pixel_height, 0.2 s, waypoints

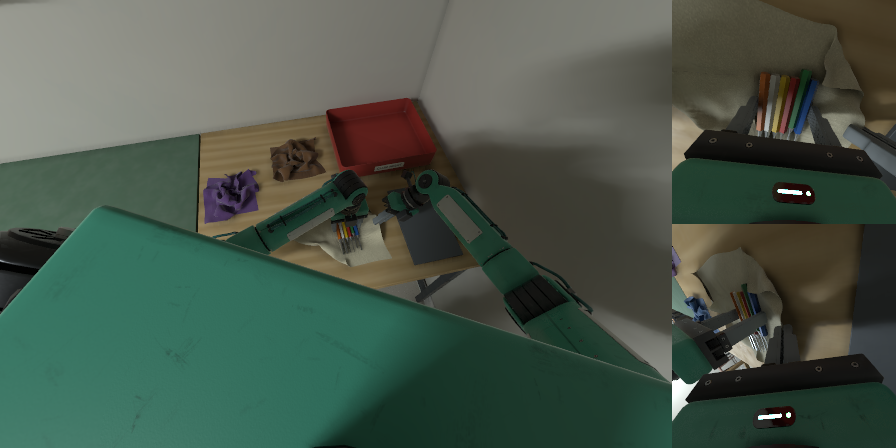R 135 753 408, -63 77 -13, 75 64 16, 2. L 33 764 396, -1 100 0, 98 1 21, 71. Base. Head 18 62. Camera 780, 0 88 47, 100 0 0

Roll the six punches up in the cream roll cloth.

R377220027499500499499 L345225018500501501497 E499500
